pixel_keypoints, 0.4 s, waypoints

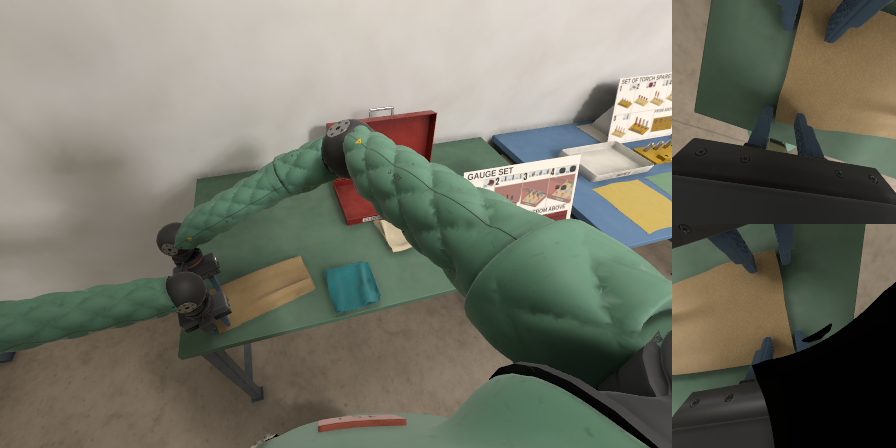R -370 207 836, 19 80 57, -89 39 -26, 31. L -323 280 775, 5 63 78, 89 -38 26, 31. Base. Head -14 49. Camera 795, 1 -65 -76

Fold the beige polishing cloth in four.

R359560510385597510369608509 L368625513394644510376657510 B500500500
